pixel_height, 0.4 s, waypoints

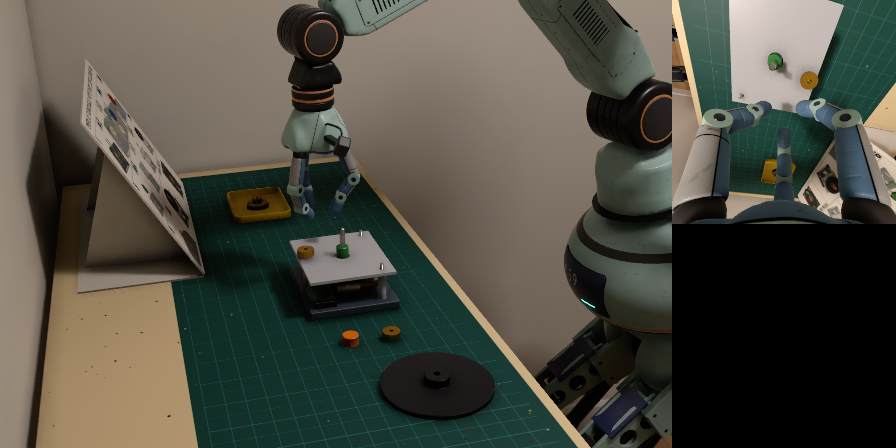R -42 497 1229, 0 100 0, -100 0 7, 34, tips 0 -25 146, 22 12 147, -22 13 146. Base. Camera 621, -1 40 92, 100 3 0

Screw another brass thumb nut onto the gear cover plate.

R329200115500401499501t500501500i500500500m500500500
